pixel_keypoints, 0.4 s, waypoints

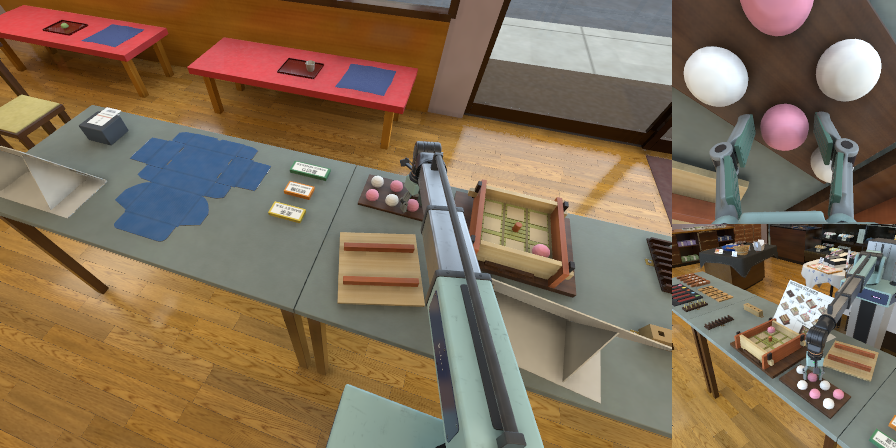R 266 -67 1133, 0 61 79, 91 -34 26, 60. Base. Camera 886, 0 -61 -79

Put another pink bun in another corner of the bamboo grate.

R582433500568473503581465497
